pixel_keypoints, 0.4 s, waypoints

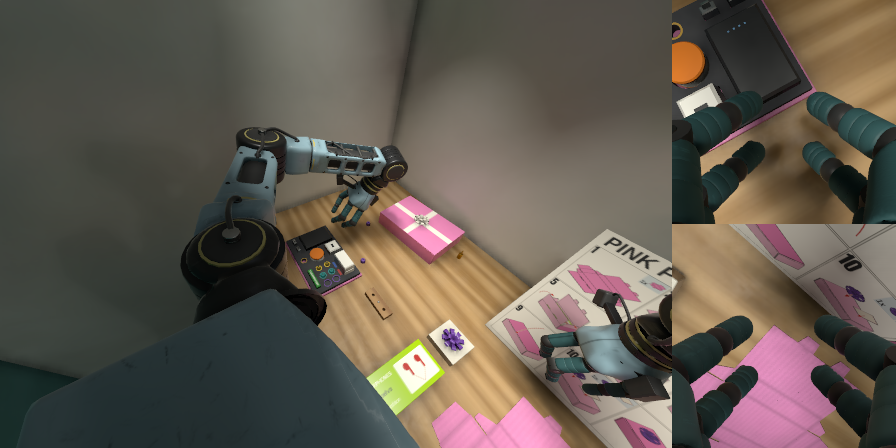R 396 248 381, 0 69 72, 94 24 -23, 36, tips 19 -26 131, 19 26 131, -19 26 131, -19 -26 131. L 11 -22 686, -57 58 59, 0 -71 70, 26, tips 19 21 131, 19 -21 131, -19 -21 131, -19 21 131. Base. Head 60 46. Camera 564, 0 -69 -72

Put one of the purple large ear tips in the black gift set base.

R797685500713707499748724502t500501500i500500500m500500500r500500500 L554445572528475562528487574t500500500i500500500m500500500r500500500 B500500500 E499500
